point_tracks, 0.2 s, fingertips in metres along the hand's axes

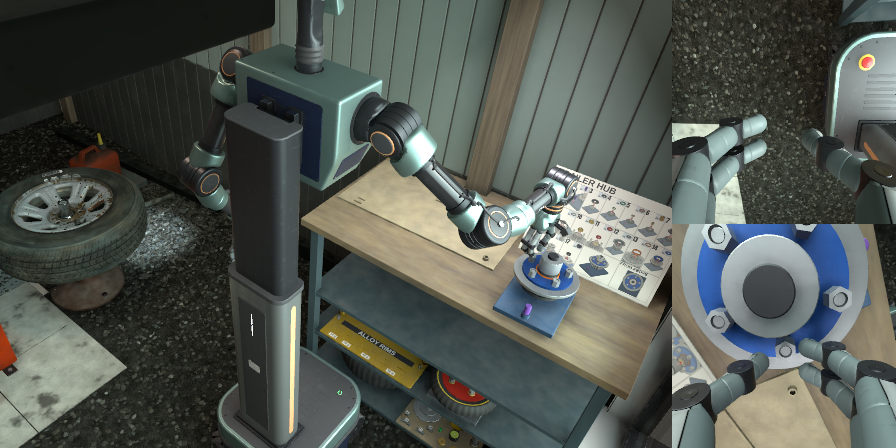R 586 74 1623, -6 79 61, -85 28 -45, 24, tips 0 -21 146, 12 20 147, -12 20 147. L -341 147 1997, -16 74 66, 72 54 -43, 30, tips 0 24 145, 12 -23 147, -12 -23 147. Base. Camera 2028, 6 -78 -62
0: (546.5, 215.7, 1.549)
1: (539.5, 245.9, 1.633)
2: (529.2, 250.5, 1.613)
3 thumb: (0.000, -0.021, 0.146)
4 index: (0.012, 0.020, 0.147)
5 middle: (-0.012, 0.020, 0.147)
10: (242.5, 240.0, 1.918)
11: (245.2, 267.6, 1.986)
12: (236.3, 259.8, 2.007)
13 thumb: (0.000, 0.024, 0.145)
14 index: (0.012, -0.023, 0.147)
15 middle: (-0.012, -0.023, 0.147)
base: (0.000, 0.000, 0.000)

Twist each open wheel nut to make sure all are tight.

0: (546.5, 215.7, 1.549)
1: (539.4, 246.0, 1.633)
2: (529.1, 250.6, 1.613)
3 thumb: (0.000, -0.022, 0.145)
10: (242.5, 239.9, 1.918)
11: (245.2, 267.6, 1.986)
12: (236.2, 259.8, 2.007)
13 thumb: (0.000, 0.024, 0.146)
